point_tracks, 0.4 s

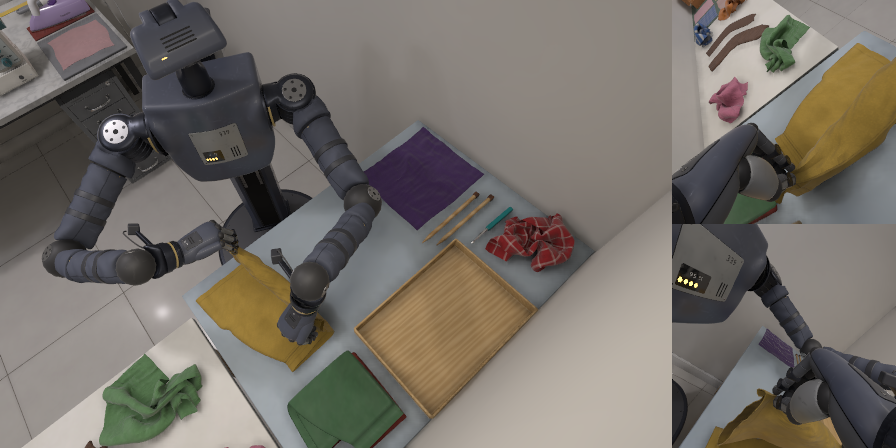R -263 42 961, 39 21 90, 69 -71 -14, 0, tips 14 37 124, 22 50 126, 2 50 125, -12 47 122, -28 48 109. L -71 225 927, 30 26 92, 68 -73 -2, 0, tips 15 -35 125, 21 -49 125, 3 -50 125, -12 -47 122, -28 -49 110. Base. Camera 1835, -8 -48 -88
0: (191.6, 231.0, 0.854)
1: (224.2, 243.1, 0.963)
2: (229.6, 237.3, 0.960)
3: (0.014, 0.037, 0.124)
4: (0.022, 0.050, 0.126)
5: (0.002, 0.050, 0.125)
6: (-0.012, 0.047, 0.122)
7: (-0.028, 0.048, 0.109)
10: (283.0, 317.0, 0.817)
11: (307.5, 316.0, 0.926)
12: (301.7, 322.2, 0.927)
13: (0.015, -0.035, 0.125)
14: (0.021, -0.049, 0.125)
15: (0.003, -0.050, 0.125)
16: (-0.012, -0.047, 0.122)
17: (-0.028, -0.049, 0.110)
base: (0.000, 0.000, 0.000)

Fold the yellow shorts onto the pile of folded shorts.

0: (170.7, 256.0, 0.864)
1: (207.8, 262.6, 0.972)
2: (212.6, 256.8, 0.968)
3: (0.020, 0.073, 0.106)
4: (0.018, 0.028, 0.114)
5: (0.005, 0.040, 0.120)
10: (269.3, 332.1, 0.821)
11: (297.1, 327.5, 0.930)
12: (291.5, 333.7, 0.931)
13: (0.019, -0.074, 0.105)
14: (0.019, -0.027, 0.115)
15: (0.005, -0.040, 0.120)
